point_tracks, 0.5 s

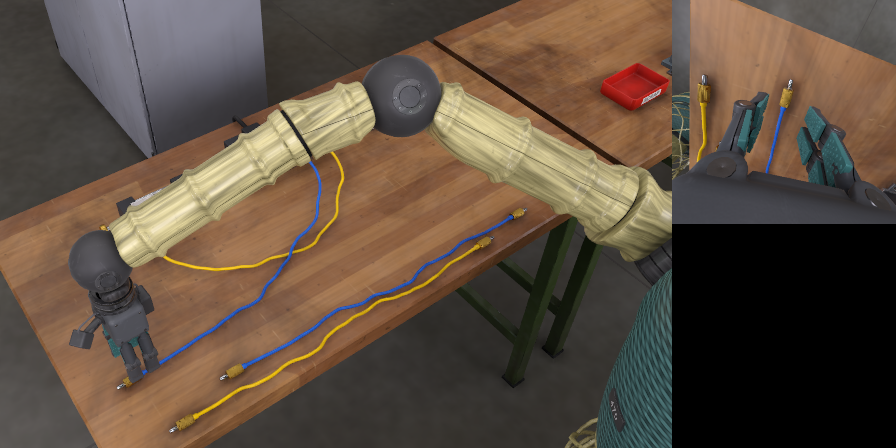R -328 212 1189, 0 70 72, -62 -56 55, 50. Camera 1069, 1 -69 -72
0: (117.3, 308.5, 1.102)
1: (143.4, 368.2, 1.169)
2: (123.3, 339.7, 1.208)

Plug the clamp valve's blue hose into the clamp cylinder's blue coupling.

0: (120.4, 317.4, 1.118)
1: (143.2, 371.6, 1.190)
2: (128.4, 351.6, 1.217)
